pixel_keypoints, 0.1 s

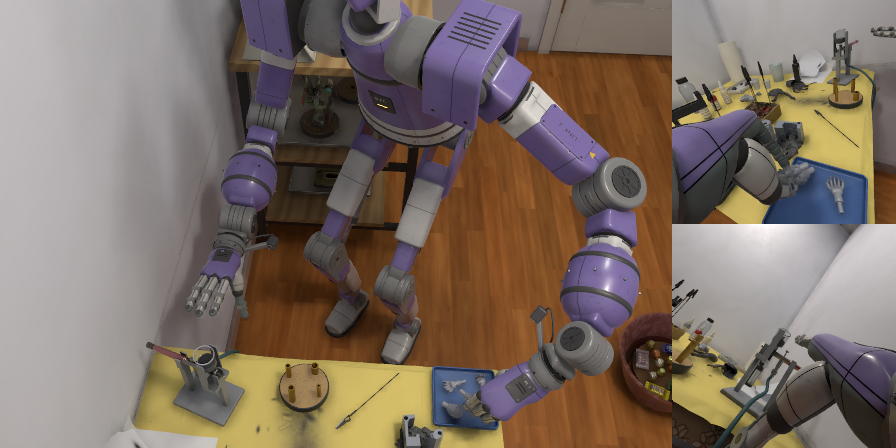R -225 182 1293, -12 99 -6, -9 -7 -99, 96, tips 46 -29 112, 26 141 100, 5 153 102, -17 145 97. L 244 310 1179, -31 42 85, 77 -41 48, 7, tips 15 -31 124, 16 -62 125, 6 -44 68, -10 -41 60. Base. Camera 1827, 0 -65 -76

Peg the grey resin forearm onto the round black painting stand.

R391547500t500498499i500502497m500500500r500500500 L643706494618745485608751488t500495499i500504499m500500500r500500500 B500500500
